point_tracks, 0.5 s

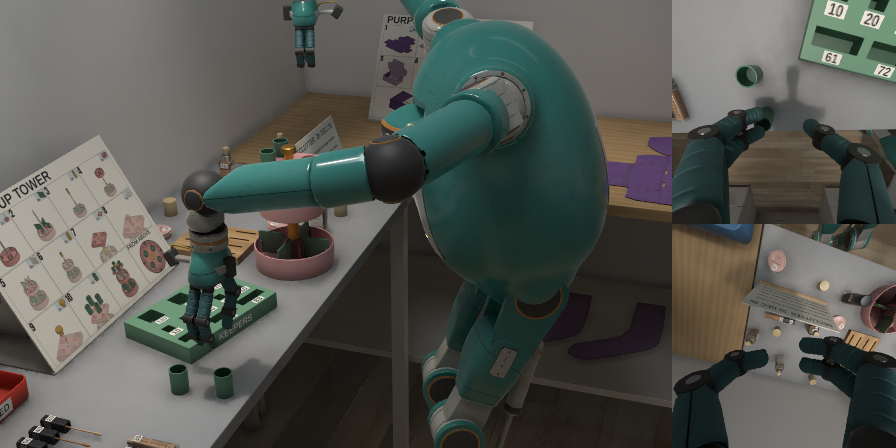R -63 -352 2183, 4 90 43, -3 43 -90, 30, tips 0 -24 130, 12 23 131, -12 23 131. L -191 168 1584, 3 92 39, 45 -36 82, 42, tips 0 30 146, 12 -29 147, -12 -29 147. Base. Camera 914, -4 -90 -42
0: (303.6, 9.6, 2.132)
1: (307.3, 60.6, 2.206)
2: (306.0, 66.9, 2.161)
3: (0.000, -0.024, 0.130)
4: (0.012, 0.023, 0.131)
5: (-0.012, 0.023, 0.131)
10: (210.0, 260.2, 1.537)
11: (226.3, 319.3, 1.609)
12: (205.0, 336.8, 1.558)
13: (0.000, 0.030, 0.146)
14: (0.012, -0.029, 0.147)
15: (-0.012, -0.029, 0.147)
base: (0.000, 0.000, 0.000)

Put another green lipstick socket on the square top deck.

0: (303.6, 9.6, 2.132)
1: (307.3, 60.6, 2.205)
2: (306.0, 66.9, 2.161)
4: (0.012, 0.022, 0.131)
10: (211.7, 282.5, 1.501)
11: (226.8, 339.9, 1.578)
12: (210.2, 360.7, 1.524)
14: (0.012, -0.030, 0.147)
